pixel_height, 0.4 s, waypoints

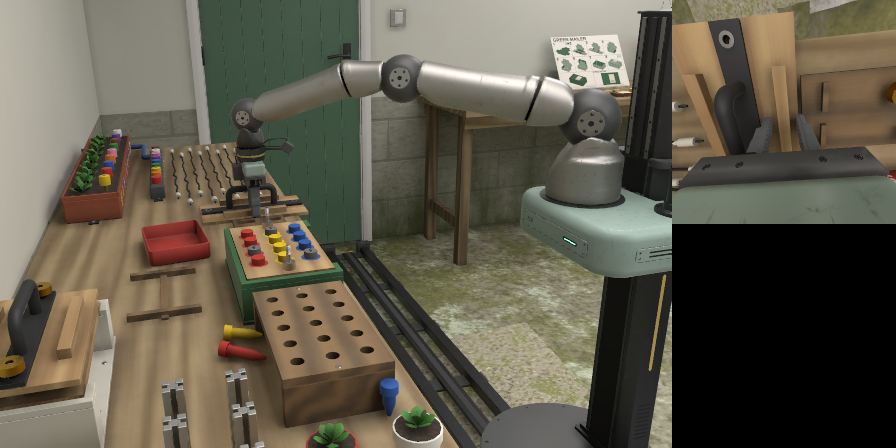R -206 464 1452, 0 100 0, 26 0 -97, 34. Camera 486, -1 33 94, 100 3 0

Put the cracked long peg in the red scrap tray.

R252188075500496500500
